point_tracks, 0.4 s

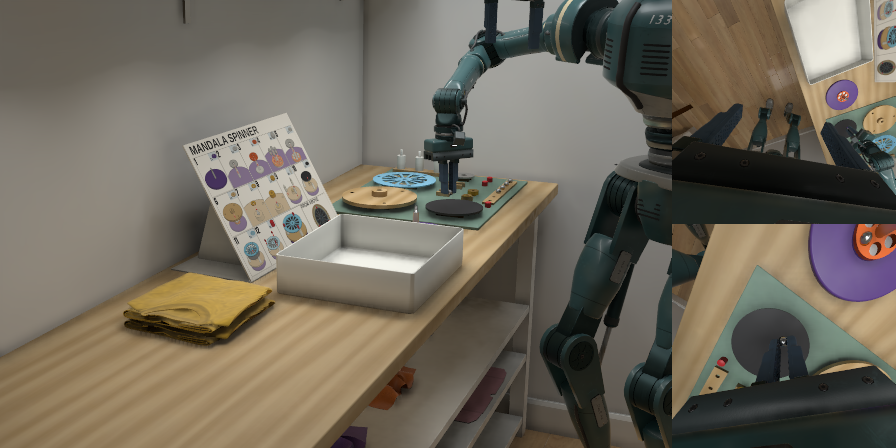R 271 -86 2418, 3 97 22, -91 11 -40, 12. L 326 -343 1870, 0 96 28, -52 -24 82, 110. Base. Camera 668, 0 -96 -28
0: (447.6, 137.8, 2.391)
1: (453.2, 186.7, 2.424)
2: (441.9, 188.0, 2.412)
10: (514.1, -28.1, 1.837)
11: (488.1, 35.4, 1.924)
12: (534.4, 41.6, 1.817)
base: (0.000, 0.000, 0.000)

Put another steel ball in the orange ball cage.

0: (426.6, 143.8, 2.311)
1: (429.5, 194.1, 2.347)
2: (421.9, 195.0, 2.339)
10: (514.0, -27.9, 1.837)
11: (488.1, 35.6, 1.924)
12: (534.4, 41.8, 1.817)
